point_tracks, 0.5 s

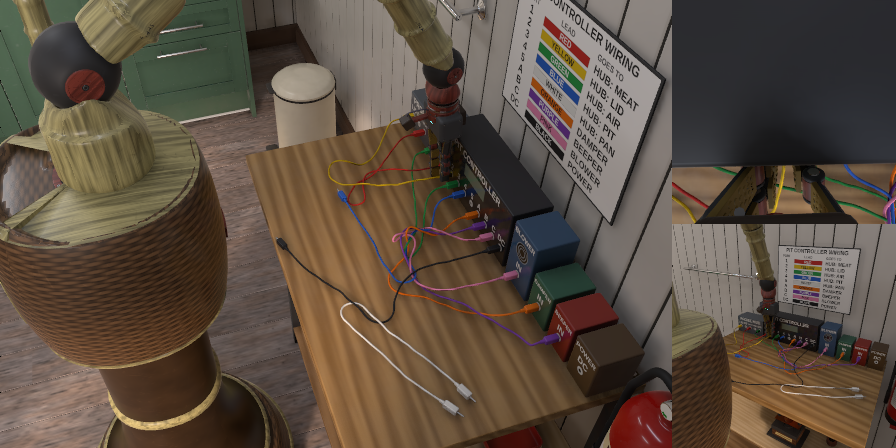R 240 -120 1562, 10 68 72, 31 67 -67, 12. Base. Camera 1088, -3 -70 -71
0: (441.7, 128.3, 1.475)
1: (438.2, 165.5, 1.573)
2: (444.1, 174.2, 1.552)
base: (0.000, 0.000, 0.000)

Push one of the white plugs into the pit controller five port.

0: (440.2, 125.8, 1.468)
1: (435.9, 162.0, 1.569)
2: (443.7, 173.4, 1.541)
